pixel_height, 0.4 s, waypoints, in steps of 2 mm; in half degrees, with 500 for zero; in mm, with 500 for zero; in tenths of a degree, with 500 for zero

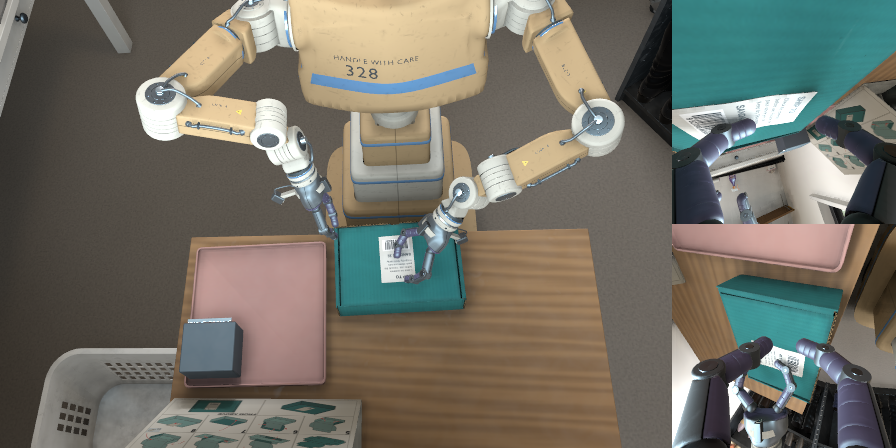R -148 1267 583, 30 88 -38, 2 39 92, 22, tips 0 -19 146, 0 20 146. L -3 1329 509, -62 68 -39, 28 -27 -92, 55, tips 0 38 137, 0 -34 138. Base. Camera 2155, -10 90 42, 99 11 0

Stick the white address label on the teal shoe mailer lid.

R307231448516503502501t500500500i500500500 L400254411500501499514t500500500i500486501 B500500500
